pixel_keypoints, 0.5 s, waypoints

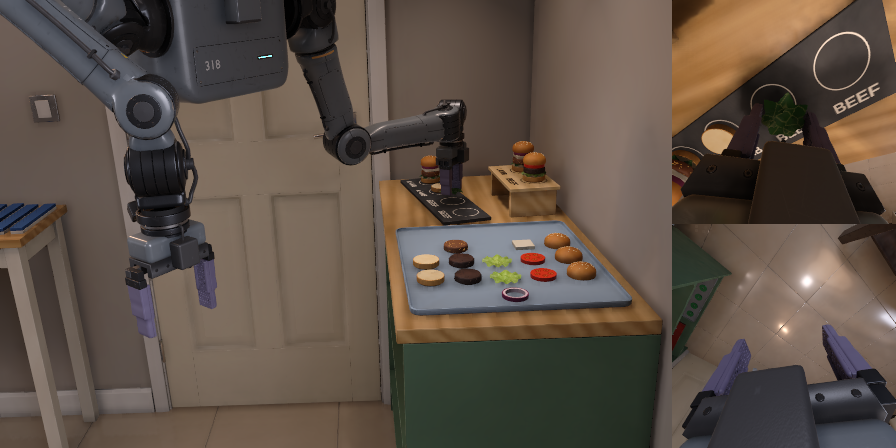R -219 123 957, 6 94 33, -64 29 -71, 94. L 320 -101 1908, 6 95 32, -57 29 -77, 54. Base. Camera 1460, -6 -94 -33

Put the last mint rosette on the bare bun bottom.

R331509500374608500308654500 L604370552600435553609426549 B500500500
